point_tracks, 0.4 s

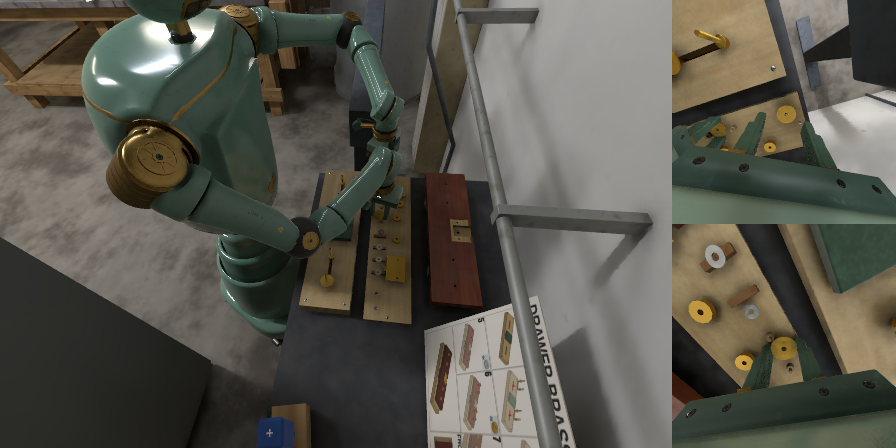R 133 -33 976, 5 57 82, -92 -29 26, 33. L 144 -184 1004, 5 57 82, 62 -66 43, 50. Base. Camera 811, -6 -57 -82
0: (380.7, 186.2, 0.878)
1: (386.4, 214.8, 0.969)
2: (370.0, 209.8, 0.983)
10: (383.4, 134.5, 0.906)
11: (386.4, 158.6, 1.019)
12: (374.2, 171.4, 0.989)
base: (0.000, 0.000, 0.000)

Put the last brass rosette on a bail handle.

0: (380.6, 186.2, 0.878)
1: (384.6, 214.2, 0.971)
2: (371.6, 210.3, 0.982)
10: (386.0, 136.0, 0.910)
11: (389.1, 159.8, 1.023)
12: (377.0, 172.7, 0.993)
